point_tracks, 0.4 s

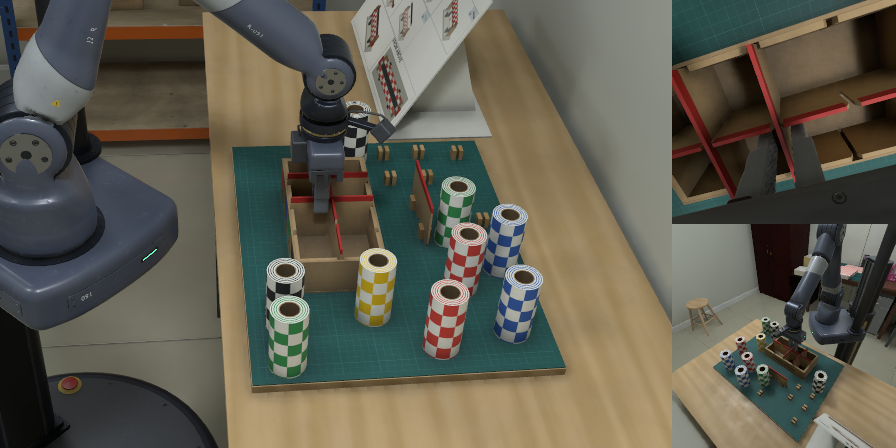R -23 -36 1483, -5 77 64, 11 64 -76, 16. Base. Camera 1861, 6 -77 -63
0: (322.9, 130.6, 1.407)
1: (318.0, 190.9, 1.497)
2: (320.4, 206.1, 1.470)
base: (0.000, 0.000, 0.000)

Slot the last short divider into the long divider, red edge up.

0: (340.3, 98.9, 1.385)
1: (336.9, 162.2, 1.475)
2: (334.4, 176.9, 1.448)
